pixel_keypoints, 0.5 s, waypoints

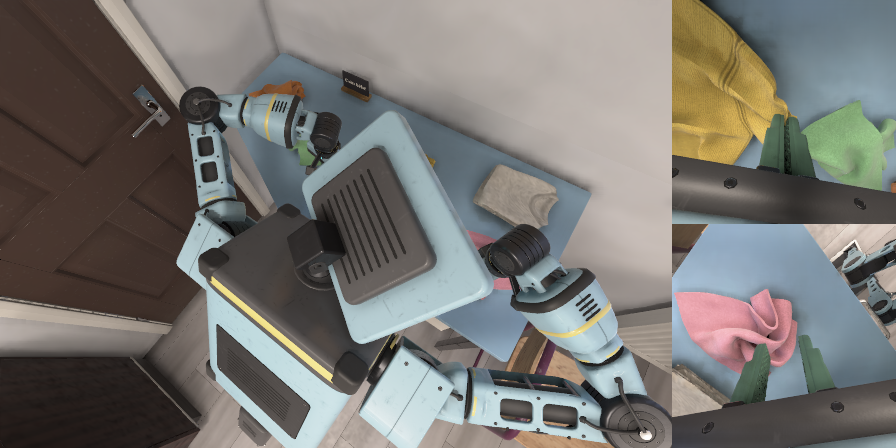R 345 123 752, 11 38 92, -91 41 -6, 31. L -29 -175 1003, -2 29 96, -74 -65 18, 3. Base. Camera 1746, -10 -38 -92

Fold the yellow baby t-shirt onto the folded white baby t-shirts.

R662556500 L504392451493412457501422460 B500500500
